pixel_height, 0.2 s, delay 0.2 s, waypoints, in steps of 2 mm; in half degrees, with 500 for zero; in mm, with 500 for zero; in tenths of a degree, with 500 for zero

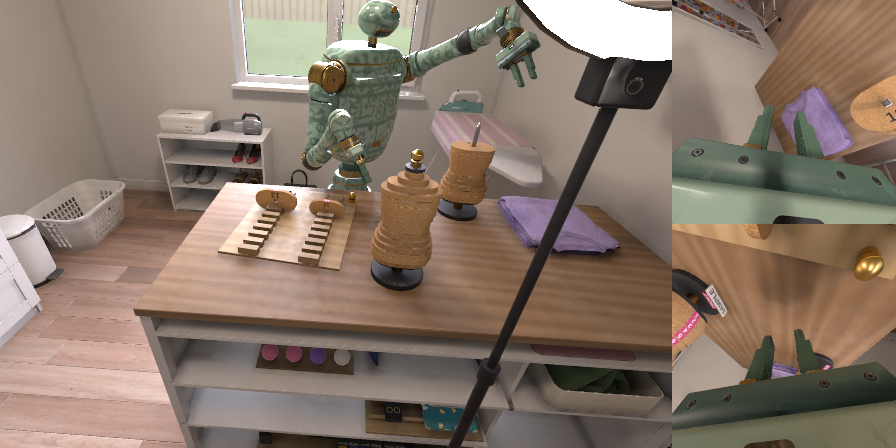R 131 501 1093, 48 82 -31, -10 40 91, 28. L 579 157 1105, 23 70 -68, -41 70 58, 29. Base. Camera 1443, 2 53 85, 100 -5 0

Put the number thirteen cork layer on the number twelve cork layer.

R350181467512504501500 L526078643500500500500 B500500500
